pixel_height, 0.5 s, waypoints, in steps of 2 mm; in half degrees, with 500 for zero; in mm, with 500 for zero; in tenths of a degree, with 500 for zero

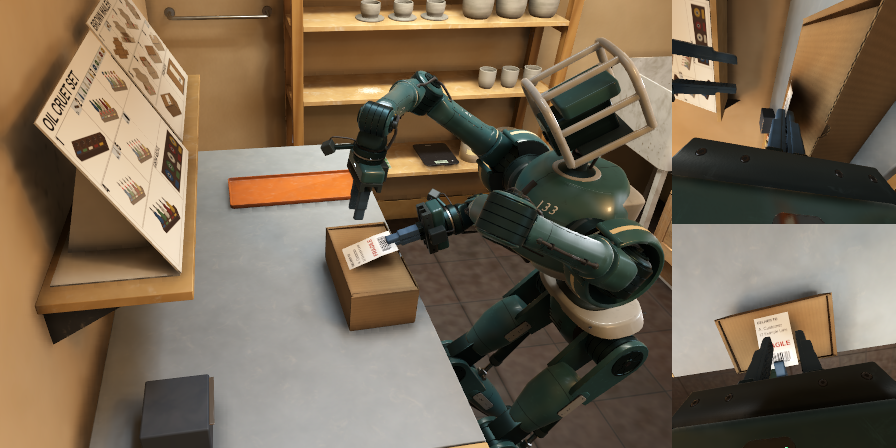R 63 670 1068, -14 99 -3, -22 -1 98, 32. L 144 744 1057, -94 28 -21, 27 96 6, 0. Base. Camera 1728, 2 55 83, 100 -3 0

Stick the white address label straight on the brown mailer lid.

R356208529 L392249480499500503500 B500500500
